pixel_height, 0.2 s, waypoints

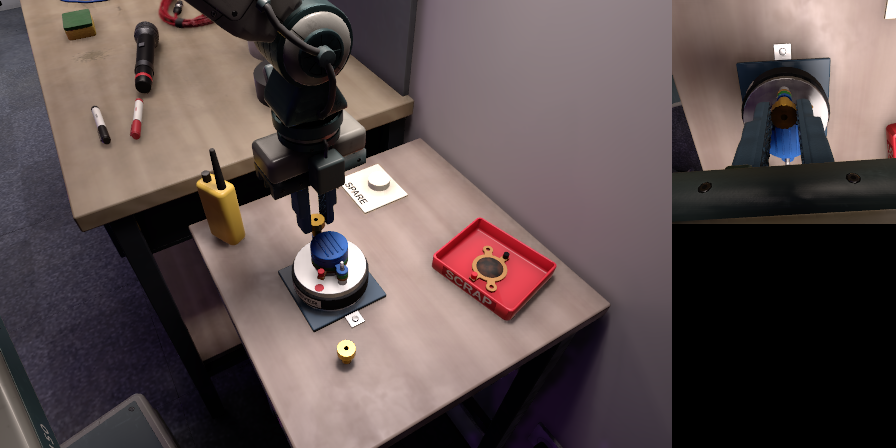R -35 411 403, 0 100 0, 86 0 51, 19. Base. Camera 511, -2 73 69, 100 2 0

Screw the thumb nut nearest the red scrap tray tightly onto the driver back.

R315216100500556500481 B500500500
